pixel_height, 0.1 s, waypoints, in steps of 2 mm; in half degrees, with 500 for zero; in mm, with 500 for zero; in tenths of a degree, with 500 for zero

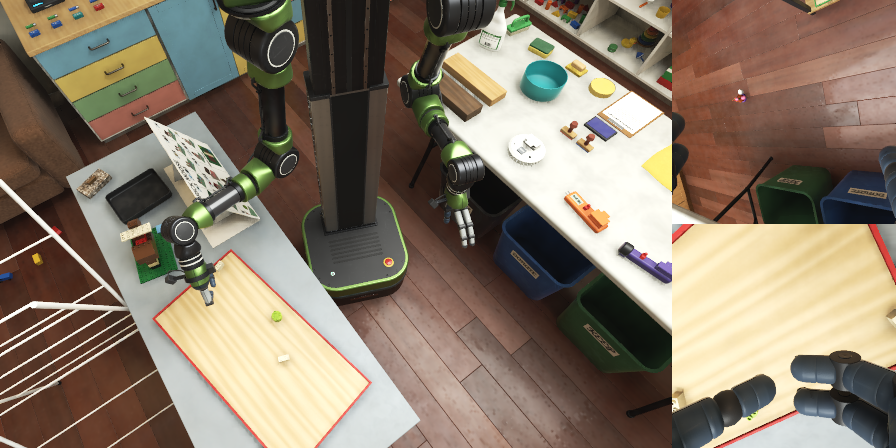R -402 1158 411, 3 100 -9, -33 9 94, 9, tips 0 -14 129, 12 13 131, -12 13 131. L 326 1154 594, 14 84 -53, -21 55 81, 126, tips 0 75 145, 12 -74 147, -12 -73 147. Base. Camera 2107, -3 88 47, 100 3 0

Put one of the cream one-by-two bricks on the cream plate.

R246321460499502500499t500500500i500500500m500500500 L456229477500500499500m500501500 B500500500
